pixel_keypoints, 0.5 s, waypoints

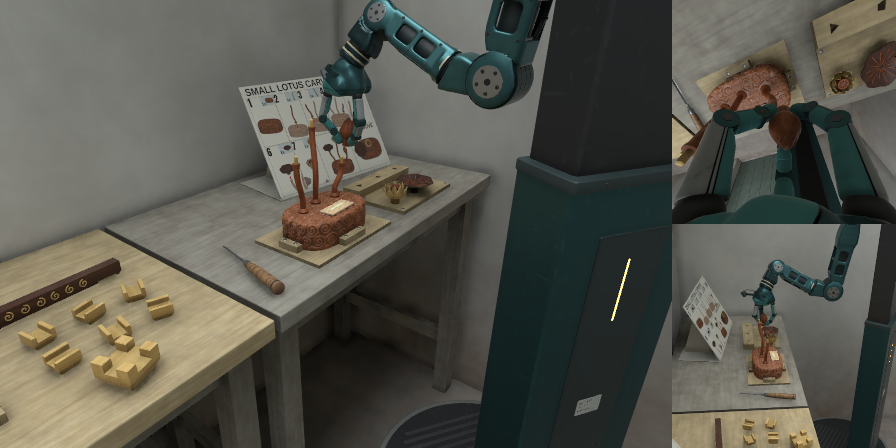R 25 -186 1005, 2 91 42, 100 -1 -1, 17, tips 0 -17 151, 15 9 152, -14 8 152. Base. Camera 443, -1 -91 -42

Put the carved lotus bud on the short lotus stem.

R503292491498378491509378491t500504498i492496496m507496496 B500500500
